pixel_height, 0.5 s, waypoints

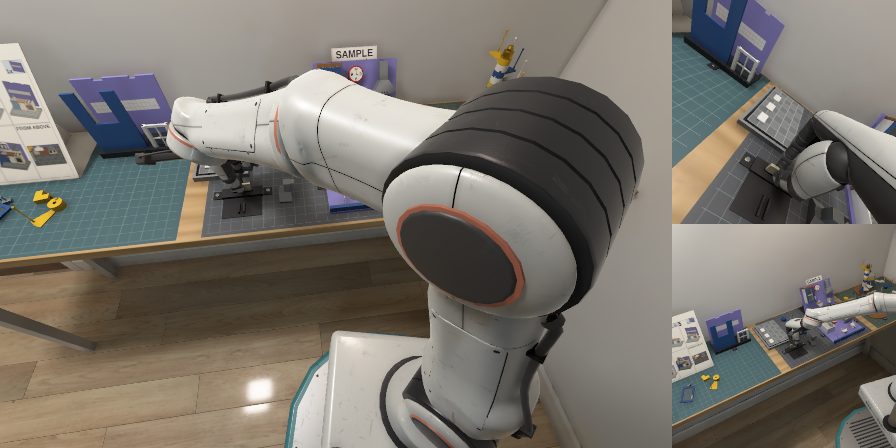R -233 544 488, 0 100 0, -13 0 99, 0, tips 21 57 176, 23 76 178, 9 62 92, -14 59 82, -31 59 74. Base. Camera 581, 0 83 56, 100 0 0

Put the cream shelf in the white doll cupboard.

R257155111500500500500t504531488i506471487m500501497r499502498l500500499 B500500500
